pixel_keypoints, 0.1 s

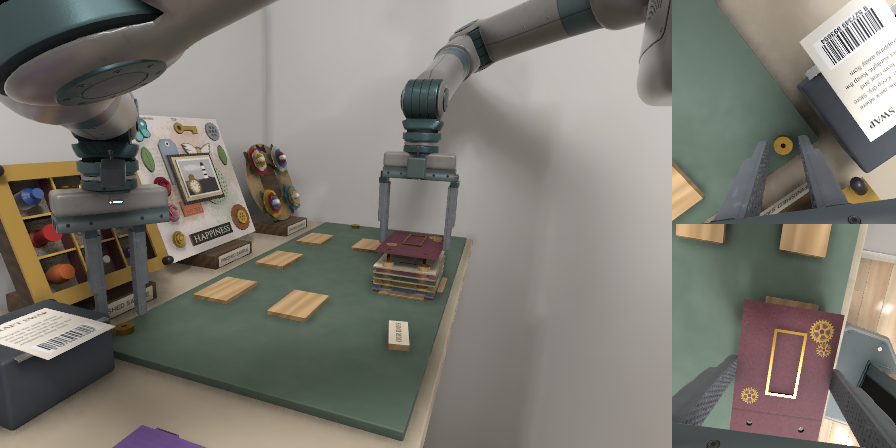R 151 30 797, -3 97 22, 94 10 -33, 109. L -294 116 569, -3 98 22, -77 12 -63, 36. Base. Camera 295, 3 -98 -22

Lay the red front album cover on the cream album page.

R581432500545519499609531501 L280499506 B500500500
